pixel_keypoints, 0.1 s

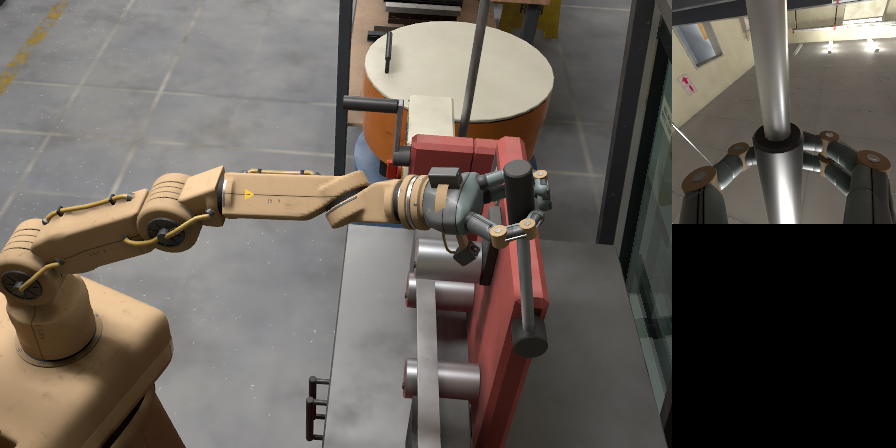R 212 -17 775, 87 5 -48, 39 -66 64, 17, tips 0 -16 108, 10 15 109, -10 15 109. Camera 1891, 3 -74 -67

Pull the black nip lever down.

R598468500705490502712458498t500498498i500496498m500496498
